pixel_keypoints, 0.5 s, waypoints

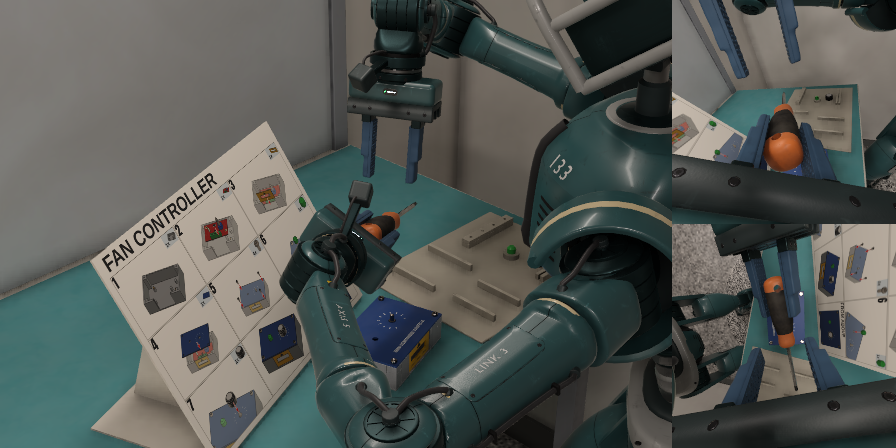R 70 -70 1445, -5 95 32, -94 -15 30, 46. L 53 7 1435, 38 -24 90, 78 60 -17, 33. Base. Camera 1783, -2 -87 -49

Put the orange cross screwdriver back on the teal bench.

R557299501576439503528429503 L506542500546513502534499498 B500500500
